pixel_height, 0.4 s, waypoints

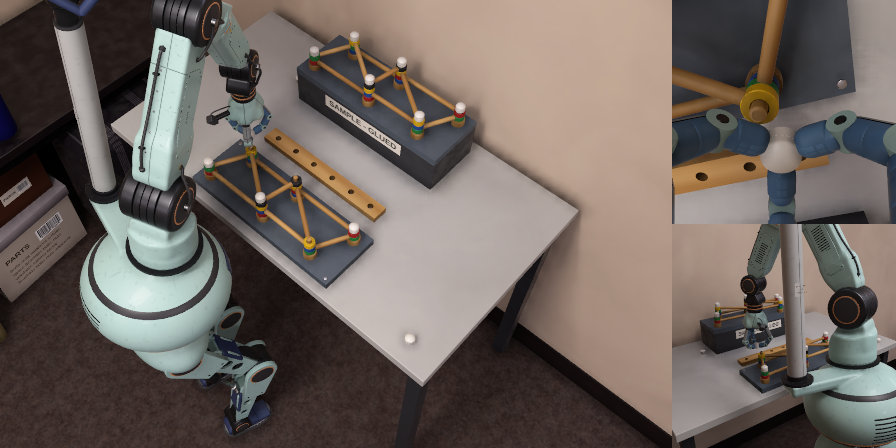R -225 1468 1239, 0 100 1, -5 -1 100, 18, tips 0 -18 131, 13 8 131, -16 7 132. Base. Camera 1576, 0 83 55, 100 1 0

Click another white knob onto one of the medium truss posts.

R249143099499500500485t500516488i479487480m525488478 B500500500
